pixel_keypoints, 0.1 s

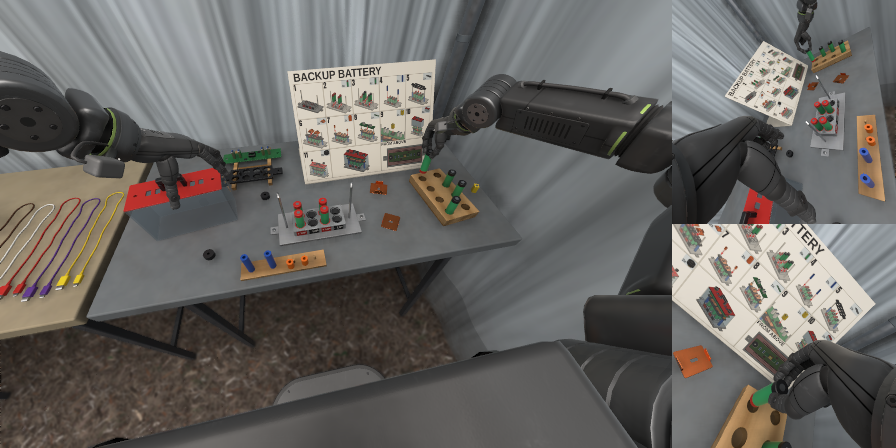R 254 -194 627, 0 60 80, -19 -79 59, 14, tips 13 26 104, 20 52 105, 5 53 105, -8 34 50, -18 33 45. L -235 -66 402, 0 60 80, -56 66 -50, 81, tips 13 10 103, 18 -89 104, 3 -90 105, -11 -90 102, -24 -88 86. Base. Camera 508, 0 -61 -80

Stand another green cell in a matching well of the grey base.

R601296408586376429583370417t501516495i499492497m499492497r500501498l500501498 L323343500339469500388418500 B500500500
